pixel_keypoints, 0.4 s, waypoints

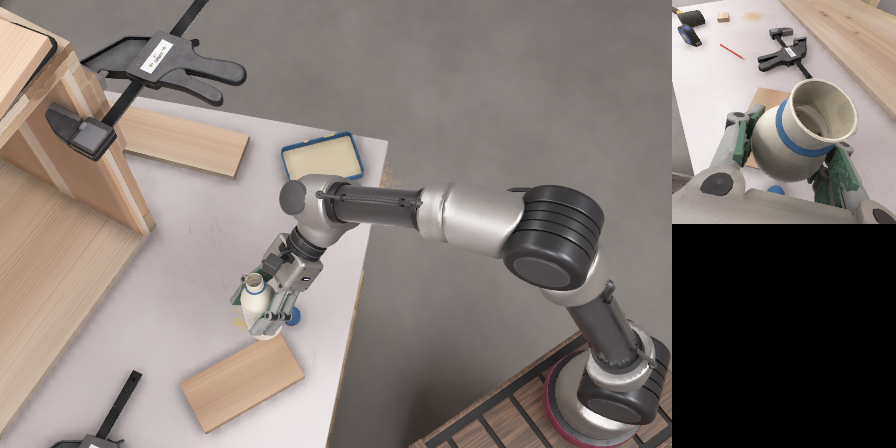R -136 149 1376, -56 74 37, -52 -66 54, 59. Camera 1439, 0 -42 -91

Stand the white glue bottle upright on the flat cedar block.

R433635475412733488386685475
